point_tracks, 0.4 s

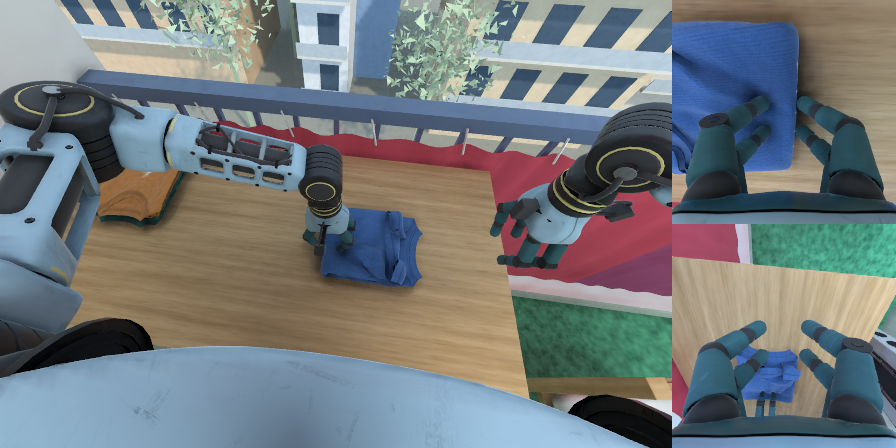R 298 36 458, 0 50 87, -5 86 -50, 35, tips 18 -26 131, 19 26 131, -19 26 131, -19 -26 131. L -12 34 606, 5 50 87, -99 -10 11, 28, tips 18 21 131, 19 -23 131, -19 -22 131, -19 22 131. Base. Head 8 60. Camera 562, 0 -50 -87
0: (561.7, 204.4, 0.354)
1: (505.9, 229.7, 0.472)
2: (514.7, 259.0, 0.444)
3: (0.018, -0.026, 0.131)
4: (0.019, 0.026, 0.131)
5: (-0.019, 0.026, 0.131)
6: (-0.019, -0.026, 0.131)
10: (325.4, 208.9, 0.502)
11: (319.1, 236.8, 0.609)
12: (340.1, 239.0, 0.604)
13: (0.018, 0.021, 0.131)
14: (0.019, -0.023, 0.131)
15: (-0.019, -0.022, 0.131)
16: (-0.019, 0.022, 0.131)
base: (0.000, 0.000, 0.000)
head: (0.141, 1.048)

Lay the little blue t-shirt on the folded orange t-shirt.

0: (561.6, 204.1, 0.355)
1: (505.8, 229.4, 0.472)
2: (514.7, 258.9, 0.444)
5: (-0.019, 0.027, 0.131)
10: (329.9, 209.8, 0.505)
11: (325.6, 237.9, 0.610)
12: (340.0, 239.5, 0.607)
13: (0.019, 0.013, 0.131)
14: (0.019, -0.015, 0.131)
15: (-0.019, -0.015, 0.131)
16: (-0.019, 0.015, 0.131)
